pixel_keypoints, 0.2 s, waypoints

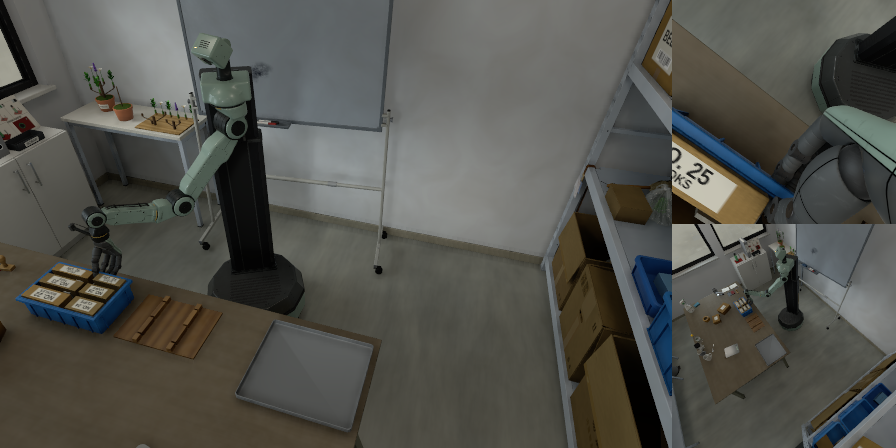R -965 205 1727, -20 98 -4, 20 8 98, 9, tips 20 37 148, 27 64 150, 5 66 149, -16 69 145. Base. Camera 1334, 2 -79 -62

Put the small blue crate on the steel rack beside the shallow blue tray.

R272527506264570509267570502t501518494i499488495m500495498r500498500 B500500500
